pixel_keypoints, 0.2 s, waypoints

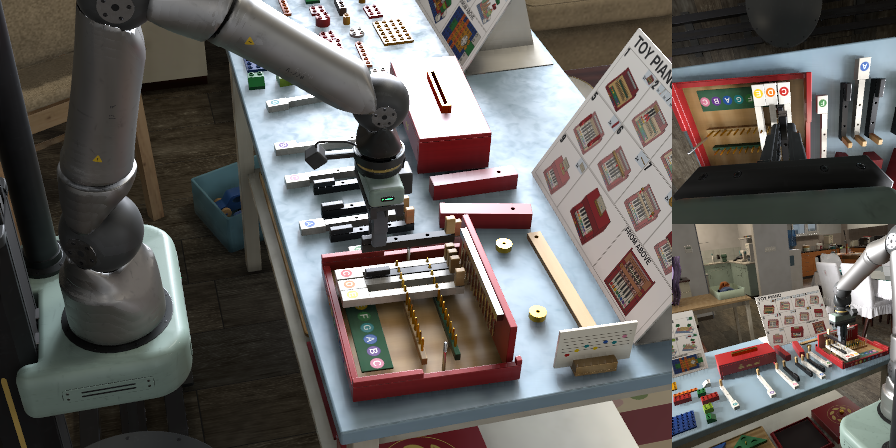R 60 14 1490, 1 77 63, -18 -62 76, 10. Base. Camera 1059, -1 -78 -63

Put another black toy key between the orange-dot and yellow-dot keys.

R547436488547543490545530485 B500499500
